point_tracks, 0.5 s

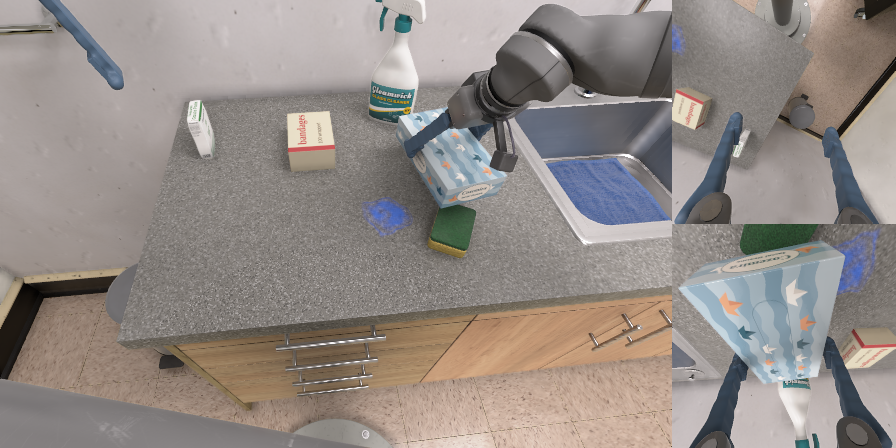R 197 -153 620, -14 14 98, -96 23 -17, 115. L -321 -149 374, 0 60 80, -91 34 -26, 124. Camera 509, 0 -60 -80
0: (478.7, 109.1, 0.503)
1: (474.9, 133.0, 0.632)
2: (408.4, 146.7, 0.609)
10: (-54.5, -45.5, 0.278)
11: (-32.2, 104.7, 0.356)
12: (114.9, 74.0, 0.393)

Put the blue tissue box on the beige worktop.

0: (424.8, 151.7, 0.444)
1: (435.0, 170.8, 0.571)
2: (360.0, 183.3, 0.553)
10: (-54.7, -45.5, 0.278)
11: (-32.3, 104.7, 0.356)
12: (114.8, 74.0, 0.393)
